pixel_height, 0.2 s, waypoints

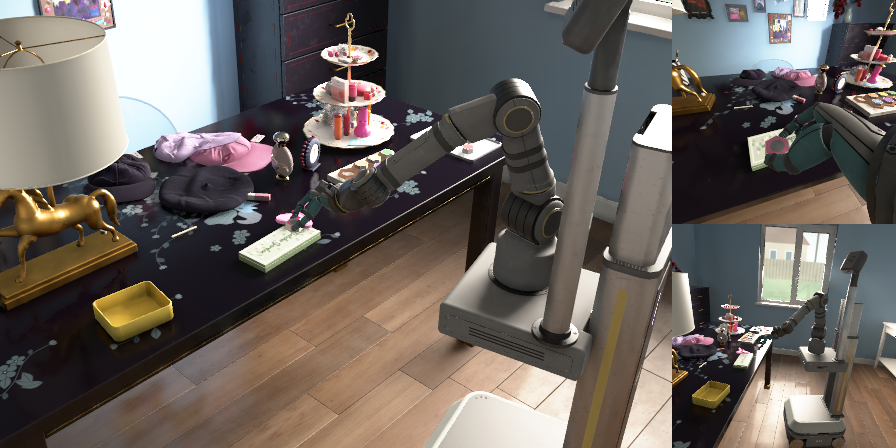R -85 857 1434, -69 71 -13, -18 0 98, 16, tips 14 19 104, 13 58 105, 5 38 53. Base. Camera 988, 0 52 86, 100 0 0

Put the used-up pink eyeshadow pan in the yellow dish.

R295220132500500500485t500515496i502486496m500500501 B505509503
